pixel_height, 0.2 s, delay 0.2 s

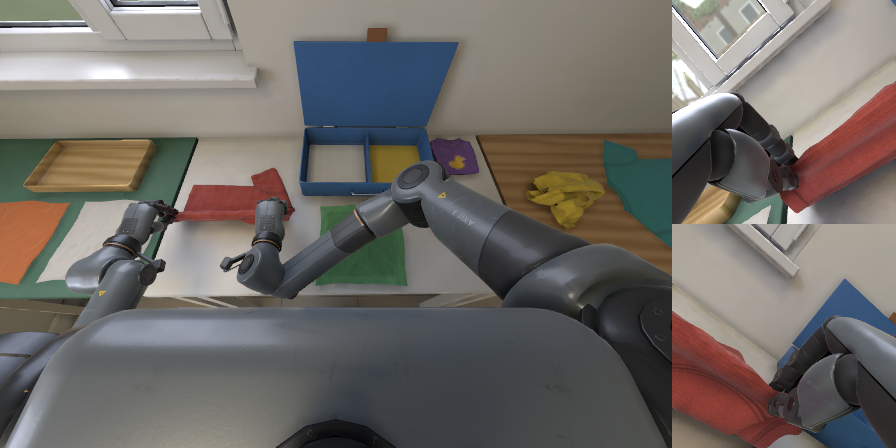R -174 549 318, 0 82 58, -1 -58 82, 0, tips 16 37 124, 24 52 125, 6 54 126, -13 47 121. L -465 550 309, -2 82 57, 1 57 -82, 0, tips 16 -40 124, 24 -54 126, 6 -53 125, -13 -48 121. Base. Head 0 63. Camera 625, 0 89 45, 100 0 0

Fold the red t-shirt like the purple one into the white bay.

R275226048500500500500t504533485i498479491m500489494r500500500 L173228047500500500500t506466484i498522490m500511495r500499500 B500500500
